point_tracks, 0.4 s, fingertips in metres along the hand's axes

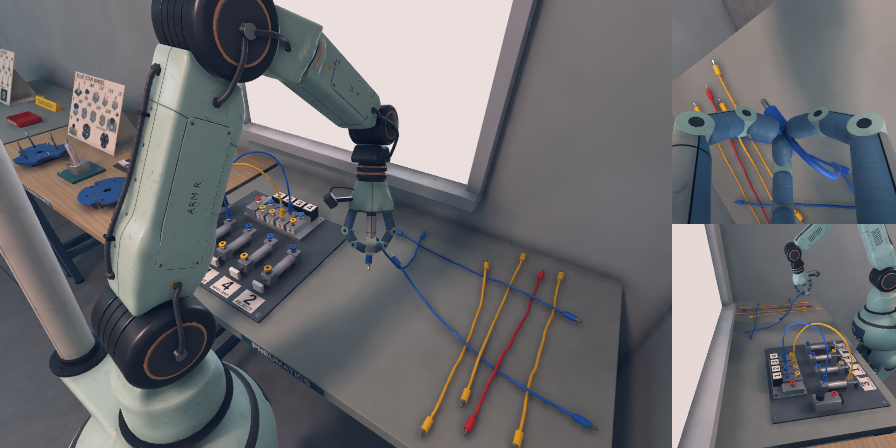R 67 59 724, -1 97 23, 4 -23 97, 8, tips 0 -14 130, 10 6 132, -11 5 132. Base. Camera 693, -1 -80 -60
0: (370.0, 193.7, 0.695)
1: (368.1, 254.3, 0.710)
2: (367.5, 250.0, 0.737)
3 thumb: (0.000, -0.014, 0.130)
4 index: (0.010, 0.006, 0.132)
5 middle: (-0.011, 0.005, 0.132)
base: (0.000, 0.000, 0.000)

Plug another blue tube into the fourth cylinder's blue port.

0: (379.1, 155.4, 0.671)
1: (379.8, 215.1, 0.715)
2: (377.0, 211.1, 0.733)
3 thumb: (0.000, -0.010, 0.128)
4 index: (-0.002, -0.001, 0.124)
5 middle: (0.000, 0.000, 0.124)
